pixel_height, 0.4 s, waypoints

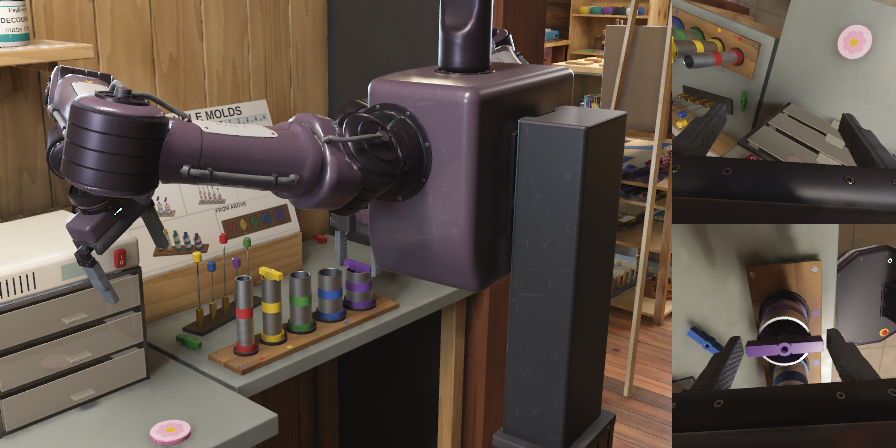R 40 557 1560, 0 100 0, 71 0 -70, 81. L -296 415 1159, 24 91 33, -47 41 -78, 110. Base. Camera 654, 0 29 96, 100 1 0

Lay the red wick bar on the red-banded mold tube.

R357248127502494502460 B500500500
